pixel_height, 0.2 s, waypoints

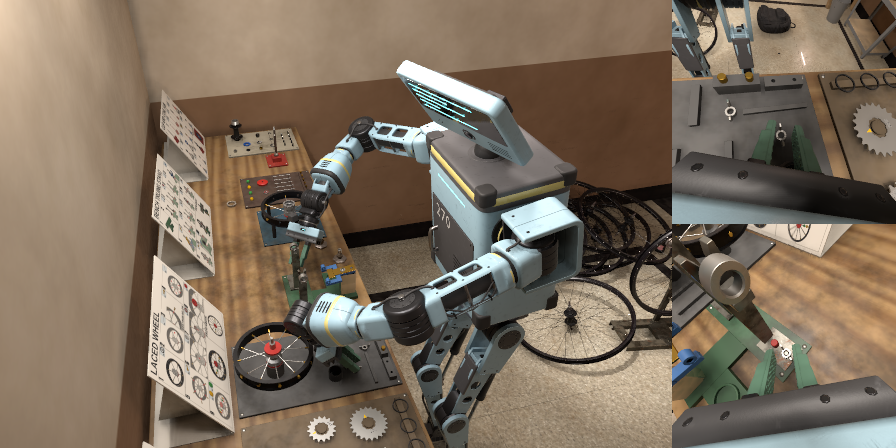R -142 1104 1352, -29 74 -61, -90 0 43, 24. L 37 1131 958, 66 75 -7, -11 0 -99, 23. Base. Camera 1166, -1 58 82, 100 1 0

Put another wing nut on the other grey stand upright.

R295261063500500500500 L353366019500500501500
